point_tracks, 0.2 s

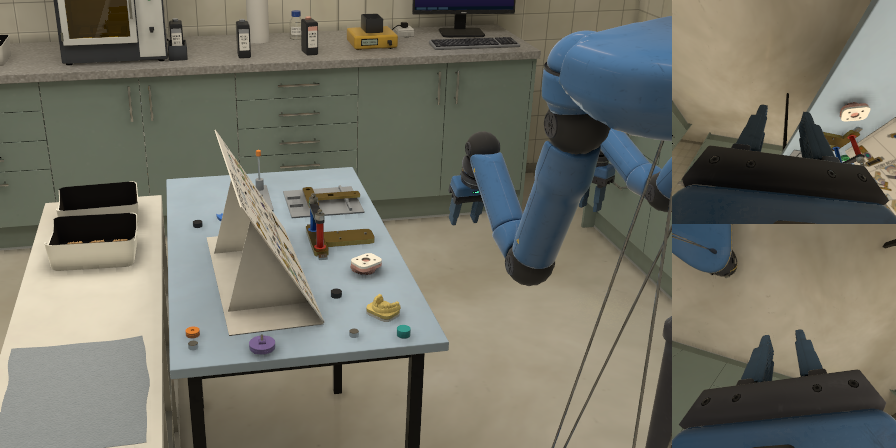R 697 -53 2376, 0 91 43, -70 -31 65, 33. L 316 -17 2141, -9 71 70, -97 10 -22, 46. Base. Camera 1065, 0 -91 -42
0: (595.1, 162.6, 2.325)
1: (597.9, 206.4, 2.358)
2: (580.8, 200.7, 2.393)
10: (472.6, 180.1, 2.057)
11: (450.3, 217.5, 2.134)
12: (475.2, 214.9, 2.149)
base: (0.000, 0.000, 0.000)

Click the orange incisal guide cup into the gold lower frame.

0: (594.3, 162.8, 2.328)
1: (597.3, 206.5, 2.361)
2: (580.2, 200.9, 2.396)
10: (471.8, 180.1, 2.061)
11: (449.7, 217.6, 2.137)
12: (474.6, 215.0, 2.152)
base: (0.000, 0.009, 0.000)
